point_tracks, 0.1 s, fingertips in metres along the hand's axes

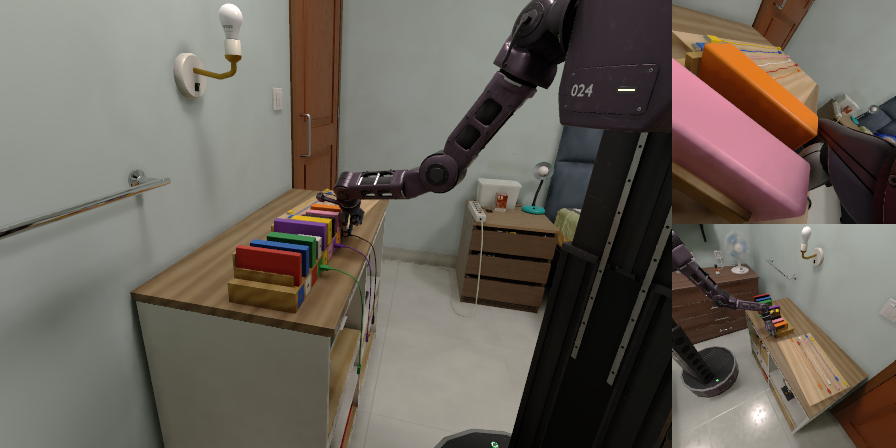R 33 26 1103, -8 92 37, 28 -34 90, 11, tips 13 28 105, 22 51 106, 5 52 105, -8 36 47, -18 35 42. Base. Camera 1214, 3 -94 -34
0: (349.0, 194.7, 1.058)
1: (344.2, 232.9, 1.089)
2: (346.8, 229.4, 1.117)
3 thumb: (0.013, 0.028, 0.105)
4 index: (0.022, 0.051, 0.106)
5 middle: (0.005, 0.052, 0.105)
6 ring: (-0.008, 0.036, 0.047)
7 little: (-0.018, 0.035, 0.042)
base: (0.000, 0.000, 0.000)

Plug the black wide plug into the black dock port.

0: (348.9, 194.5, 1.056)
1: (343.8, 233.1, 1.085)
2: (346.7, 229.0, 1.117)
3 thumb: (0.012, 0.024, 0.105)
4 index: (0.022, 0.054, 0.106)
5 middle: (0.004, 0.056, 0.105)
6 ring: (-0.009, 0.037, 0.047)
7 little: (-0.018, 0.036, 0.042)
